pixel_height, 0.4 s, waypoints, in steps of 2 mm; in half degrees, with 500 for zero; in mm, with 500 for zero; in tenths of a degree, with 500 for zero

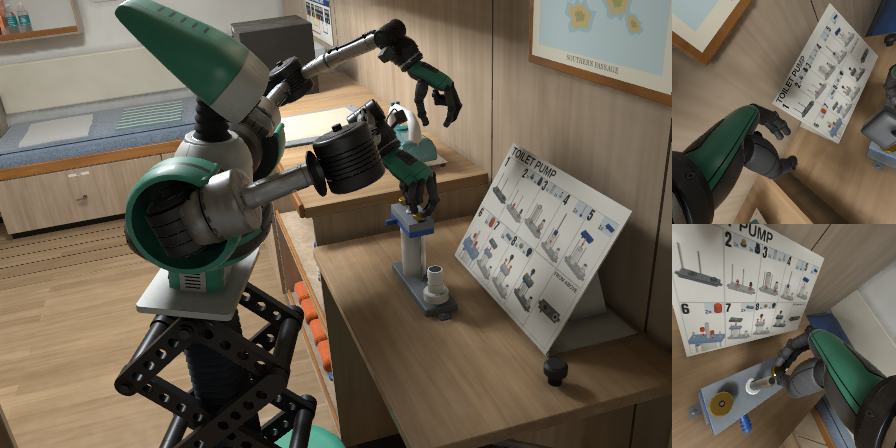R 122 554 1221, 2 100 1, 79 -1 -61, 8, tips 13 37 123, 24 57 124, 7 62 125, -10 43 56, -22 41 51. L 192 425 1425, 0 100 -1, -93 0 36, 34, tips 15 -22 124, 24 -72 126, 6 -72 126, -10 -40 66, -21 -39 59. Base. Camera 1550, -4 42 91, 100 10 0

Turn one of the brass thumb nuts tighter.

R418211496499499500499t503496501i500508501m499503500r500498506l501498506 L436119562500500500501t500500500i500500500m500500500r500500499l499500500
